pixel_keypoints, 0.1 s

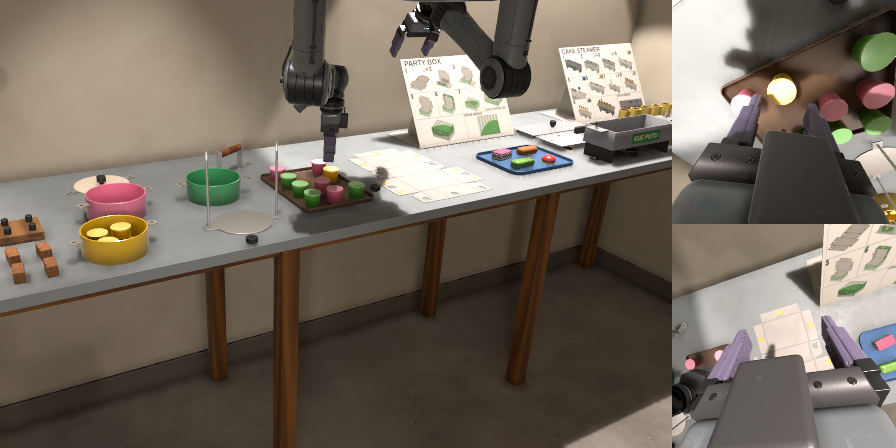R 214 -503 1966, -26 54 80, 91 -13 39, 94. L -18 -194 1869, -5 91 40, -6 40 -91, 58. Base. Camera 1469, 4 -91 -41

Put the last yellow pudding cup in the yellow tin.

R587192500555241500589239500 L495332503494403503495390503 B500500500
